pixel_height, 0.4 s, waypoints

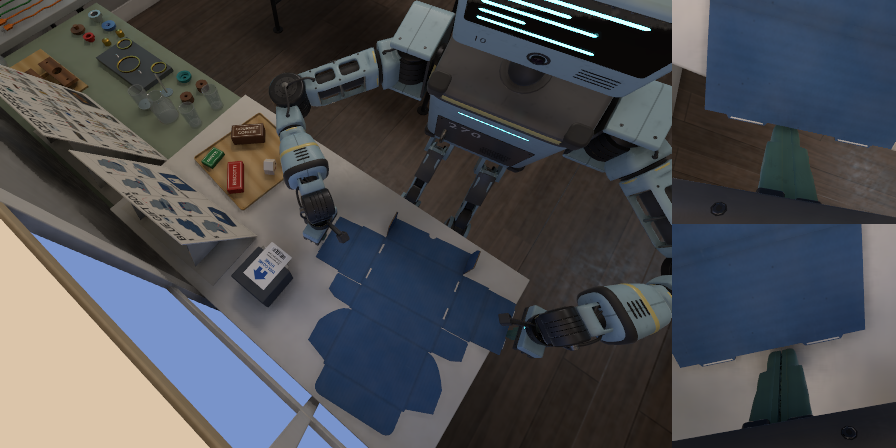R -53 903 353, 0 100 1, -48 1 -88, 0. L 461 906 66, -2 100 -1, 49 2 87, 0. Base. Camera 915, -1 92 40, 100 1 0

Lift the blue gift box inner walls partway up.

R325237003501500499505 L506332008500501500501
